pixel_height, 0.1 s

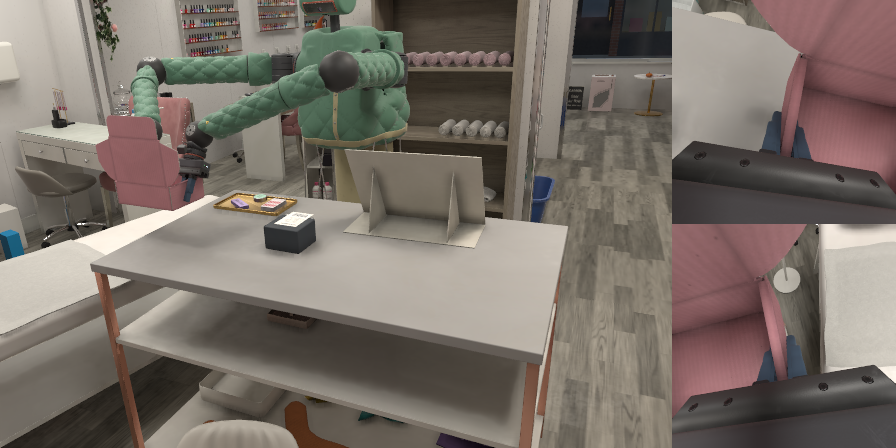R -696 526 1735, -24 84 -48, -89 0 45, 9. L -499 526 1636, -23 85 -48, -90 1 45, 9. Base. Camera 671, -2 36 93, 100 4 0

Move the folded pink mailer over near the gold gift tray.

R132190146500501500498 L184196145500501500498 B499496496
